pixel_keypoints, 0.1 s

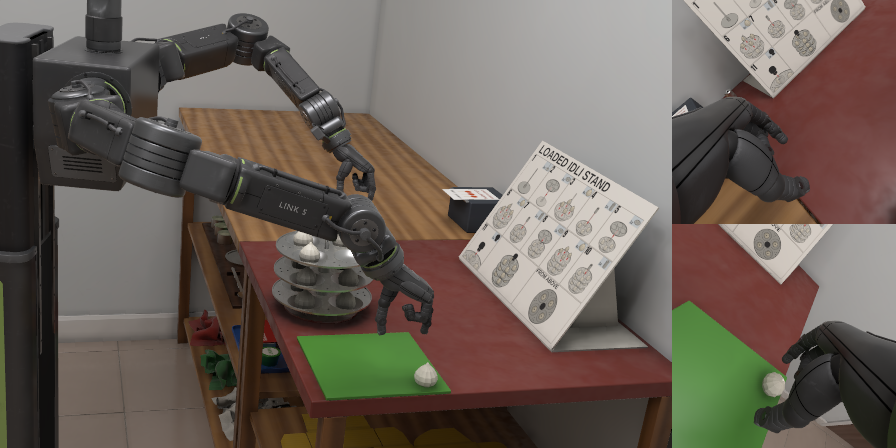R 105 159 1416, -10 93 34, 96 1 26, 37, tips 13 5 104, 13 73 106, 5 36 62, -8 34 55, -18 33 50. L 40 -52 1945, -12 99 10, -99 -12 6, 27, tips 13 -12 104, 13 -66 105, 5 -36 63, -8 -34 56, -18 -33 50. Base. Camera 703, 9 -94 -33

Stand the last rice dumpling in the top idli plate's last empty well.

R600581497570686500610689493t500500500i500500500m500500500r500500501l500500500 L525378500505460500530464500t500501500m500499500r500500499l500500500 B500500500
